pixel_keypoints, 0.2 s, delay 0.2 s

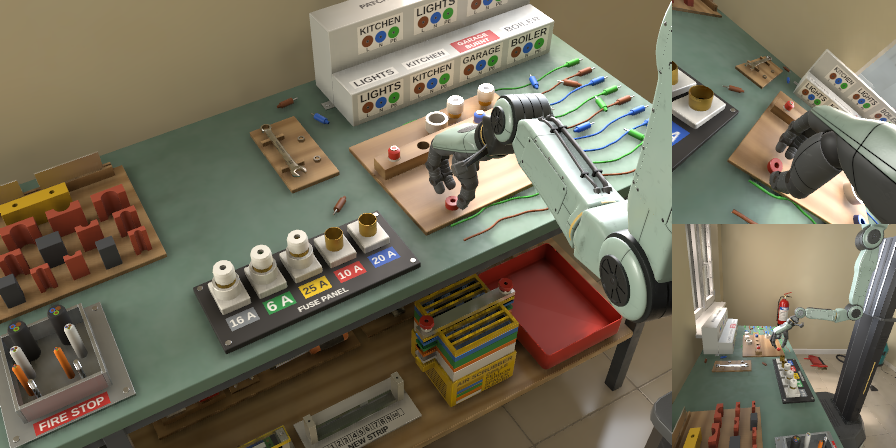R 204 -56 1340, 6 70 71, -48 -61 64, 31, tips 19 31 149, 31 81 150, 8 82 150, -13 48 79. Base. Camera 975, -6 -70 -71

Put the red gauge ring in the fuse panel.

R619381509623472510608449507t500500500i500500500m500500500r500500500 B500500500
